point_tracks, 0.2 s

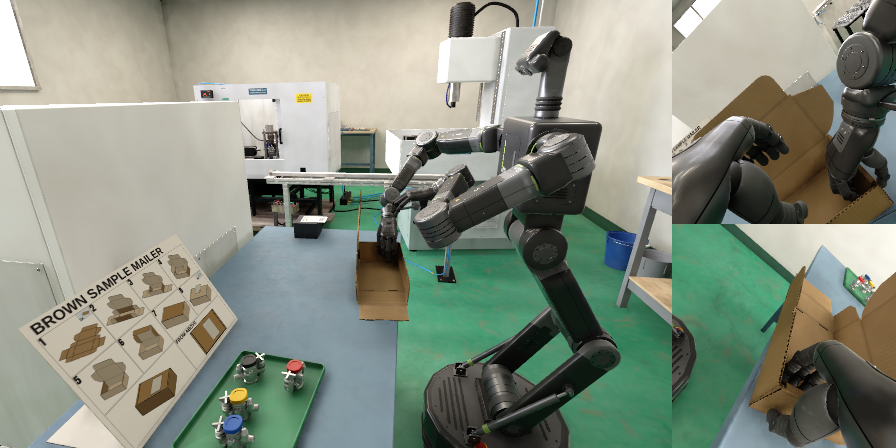R 215 115 1349, 3 94 33, -19 33 -93, 31, tips 16 28 124, 21 73 125, 4 77 125, -12 76 122, -27 74 109. L 246 -26 1221, -33 86 39, 92 39 -7, 58, tips 15 -11 124, 21 -83 125, 4 -84 125, -13 -84 121, -27 -86 109. Base. Camera 1409, -2 -94 -34
0: (391.2, 223.6, 1.310)
1: (390.7, 250.1, 1.373)
2: (390.2, 255.5, 1.325)
3: (0.016, 0.028, 0.124)
4: (0.021, 0.073, 0.125)
5: (0.004, 0.077, 0.125)
6: (-0.012, 0.076, 0.122)
7: (-0.027, 0.074, 0.109)
10: (419.6, 184.7, 1.174)
11: (415.5, 219.8, 1.219)
12: (394.7, 211.3, 1.224)
13: (0.015, -0.011, 0.124)
14: (0.021, -0.083, 0.125)
15: (0.004, -0.084, 0.125)
16: (-0.013, -0.084, 0.121)
17: (-0.027, -0.086, 0.109)
base: (0.000, 0.000, 0.000)

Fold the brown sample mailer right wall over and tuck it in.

0: (390.7, 223.3, 1.311)
1: (389.9, 250.7, 1.367)
2: (389.6, 254.2, 1.336)
3: (0.016, 0.037, 0.122)
4: (0.021, 0.066, 0.124)
5: (0.004, 0.075, 0.125)
6: (-0.012, 0.072, 0.121)
7: (-0.027, 0.073, 0.109)
10: (422.5, 192.0, 1.197)
11: (416.5, 225.8, 1.242)
12: (397.2, 217.0, 1.246)
13: (0.015, -0.012, 0.124)
14: (0.021, -0.082, 0.125)
15: (0.004, -0.083, 0.125)
16: (-0.013, -0.083, 0.121)
17: (-0.027, -0.084, 0.109)
